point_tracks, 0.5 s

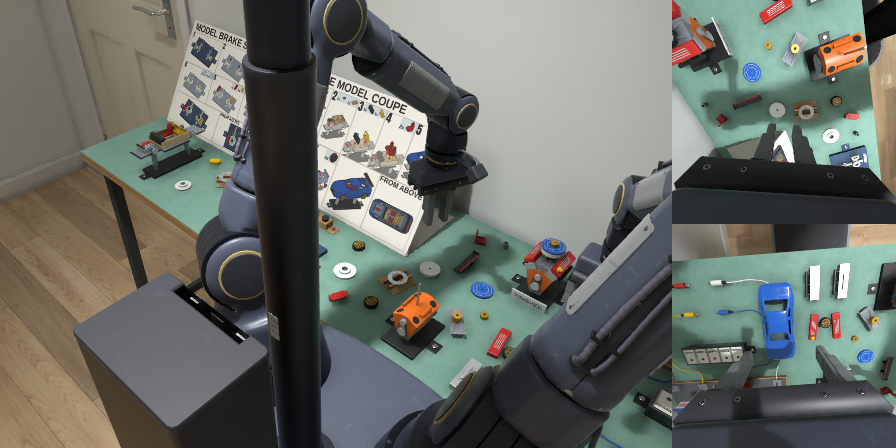R 397 151 858, -1 79 62, -75 -41 52, 89. L 187 -15 1067, -1 79 61, -92 23 -31, 23. Base. Camera 807, 1 -79 -62
0: (623.2, 264.1, 0.784)
1: (634.8, 341.7, 0.830)
2: (563.1, 305.5, 0.886)
10: (442.6, 160.3, 0.993)
11: (424.8, 217.7, 1.060)
12: (444.5, 212.5, 1.074)
base: (0.000, 0.000, 0.000)

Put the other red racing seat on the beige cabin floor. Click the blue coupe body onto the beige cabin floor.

0: (622.8, 263.9, 0.784)
1: (634.6, 341.5, 0.830)
2: (562.9, 305.4, 0.886)
10: (442.3, 160.2, 0.994)
11: (424.6, 217.6, 1.061)
12: (444.4, 212.4, 1.074)
base: (0.000, -0.020, 0.000)
